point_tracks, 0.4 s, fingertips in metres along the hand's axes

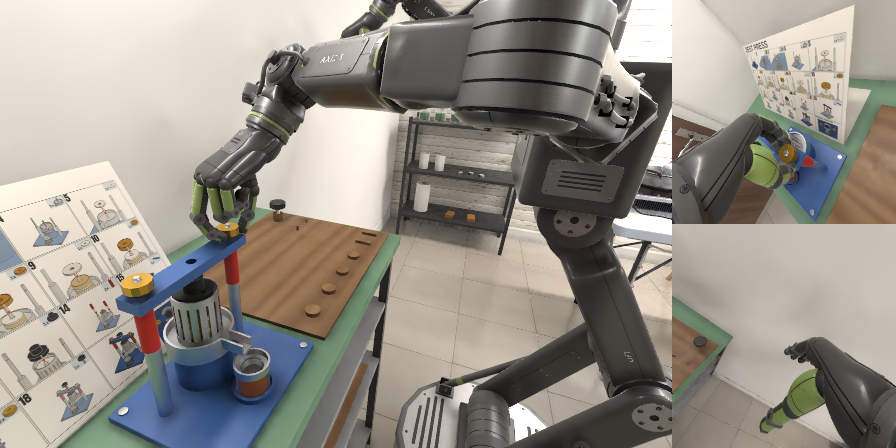R 50 -444 1000, -4 91 41, -93 -18 32, 96, tips 15 -12 123, 21 106 124, 4 106 125, -13 107 122, -28 104 102. L -147 5 496, -3 91 41, 78 -23 58, 21, tips 15 -31 124, 23 -70 125, 6 -65 124, -10 -40 64, -21 -39 57. Base. Camera 416, 4 -91 -41
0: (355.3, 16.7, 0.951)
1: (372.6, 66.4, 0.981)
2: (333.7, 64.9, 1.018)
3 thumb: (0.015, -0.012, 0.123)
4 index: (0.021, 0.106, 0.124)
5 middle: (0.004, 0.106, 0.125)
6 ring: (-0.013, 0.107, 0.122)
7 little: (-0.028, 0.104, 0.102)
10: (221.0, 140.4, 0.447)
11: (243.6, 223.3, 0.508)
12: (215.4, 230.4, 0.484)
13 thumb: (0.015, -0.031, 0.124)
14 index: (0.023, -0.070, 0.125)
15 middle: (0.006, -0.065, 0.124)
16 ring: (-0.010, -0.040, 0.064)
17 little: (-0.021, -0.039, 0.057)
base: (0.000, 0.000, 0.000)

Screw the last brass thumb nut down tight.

0: (355.3, 16.8, 0.951)
1: (372.6, 66.4, 0.981)
2: (333.7, 64.9, 1.018)
10: (221.1, 140.1, 0.446)
11: (239.1, 225.3, 0.500)
12: (220.4, 227.8, 0.491)
13 thumb: (0.018, -0.054, 0.115)
14 index: (0.022, -0.057, 0.122)
15 middle: (0.006, -0.055, 0.120)
16 ring: (-0.010, -0.040, 0.059)
17 little: (-0.020, -0.040, 0.054)
